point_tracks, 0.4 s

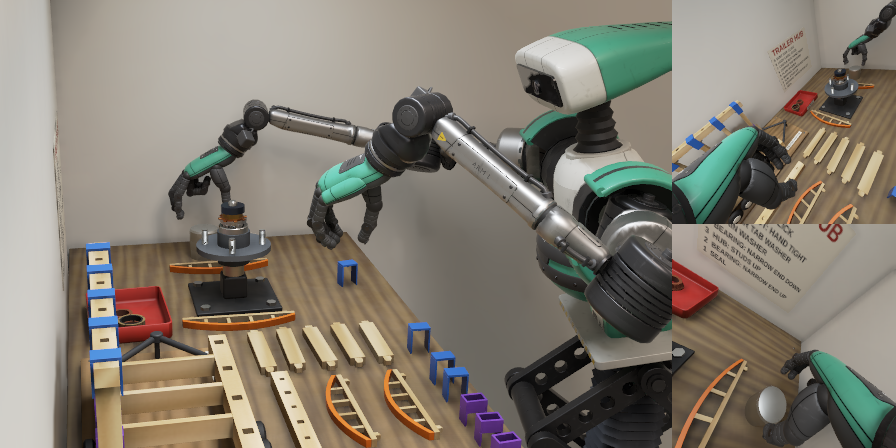R -266 -24 1953, -3 95 30, -100 0 -9, 73, tips 15 3 124, 23 91 125, 6 90 125, -10 41 66, -22 39 60. L 19 12 1344, 5 84 54, 97 9 -24, 22, tips 15 -28 125, 21 -65 126, 4 -65 125, -13 -66 122, -27 -68 109. Base. Camera 1541, 2 -95 -31
0: (201.0, 152.3, 1.918)
1: (225.0, 211.2, 1.957)
2: (178.1, 210.9, 1.949)
3: (0.015, 0.003, 0.124)
4: (0.023, 0.091, 0.125)
5: (0.006, 0.090, 0.125)
6: (-0.010, 0.041, 0.066)
7: (-0.022, 0.039, 0.060)
10: (345.0, 154.6, 1.280)
11: (363.7, 233.1, 1.339)
12: (333.9, 230.2, 1.349)
13: (0.015, -0.028, 0.125)
14: (0.021, -0.065, 0.126)
15: (0.004, -0.065, 0.125)
16: (-0.013, -0.066, 0.122)
17: (-0.027, -0.068, 0.109)
base: (0.000, 0.000, 0.000)

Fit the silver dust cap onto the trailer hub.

0: (202.0, 166.6, 1.930)
1: (225.9, 224.8, 1.970)
2: (179.2, 224.6, 1.962)
7: (-0.021, 0.039, 0.060)
10: (345.0, 154.7, 1.280)
11: (363.9, 233.2, 1.340)
12: (333.8, 230.2, 1.350)
13: (0.015, -0.028, 0.124)
14: (0.021, -0.066, 0.126)
15: (0.004, -0.066, 0.125)
